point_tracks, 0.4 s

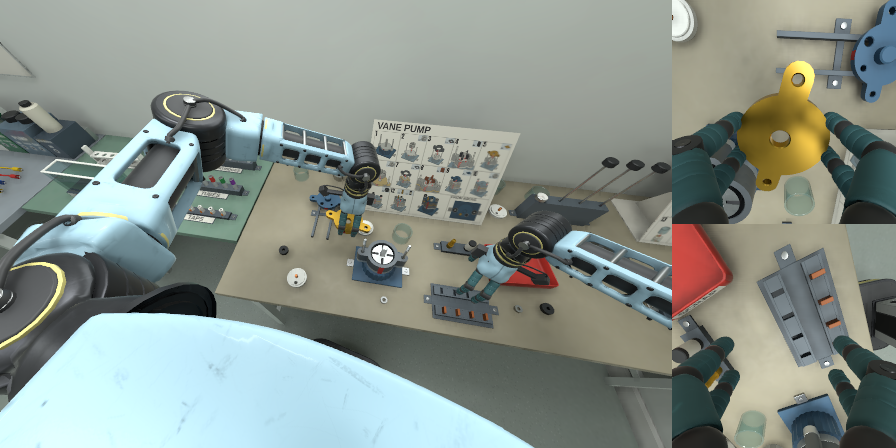R 359 139 582, 0 55 84, -55 70 -46, 91, tips 19 -54 131, 19 54 131, -19 53 131, -19 -54 131. L 37 -13 660, -9 52 85, 13 -84 53, 71, tips 19 43 131, 19 -44 131, -19 -44 131, -19 43 131. Base. Head 21 57. Camera 1444, 0 -55 -84
0: (502.0, 257.2, 0.481)
1: (478.7, 260.0, 0.607)
2: (467.0, 294.7, 0.556)
3: (0.019, -0.054, 0.131)
4: (0.019, 0.054, 0.131)
5: (-0.019, 0.053, 0.131)
6: (-0.019, -0.054, 0.131)
10: (354.2, 192.6, 0.558)
11: (349.3, 206.3, 0.684)
12: (346.0, 231.8, 0.636)
13: (0.019, 0.043, 0.131)
14: (0.019, -0.044, 0.131)
15: (-0.019, -0.044, 0.131)
16: (-0.019, 0.043, 0.131)
base: (0.000, 0.000, 0.000)
head: (0.375, 0.991)

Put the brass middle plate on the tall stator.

0: (502.0, 257.3, 0.481)
1: (478.8, 260.0, 0.607)
2: (467.0, 294.9, 0.556)
5: (-0.019, 0.054, 0.132)
10: (377.4, 181.1, 0.459)
11: (366.8, 202.7, 0.581)
12: (369.9, 227.7, 0.539)
13: (0.018, 0.005, 0.121)
14: (0.019, 0.014, 0.108)
15: (-0.019, 0.013, 0.109)
16: (-0.019, -0.013, 0.110)
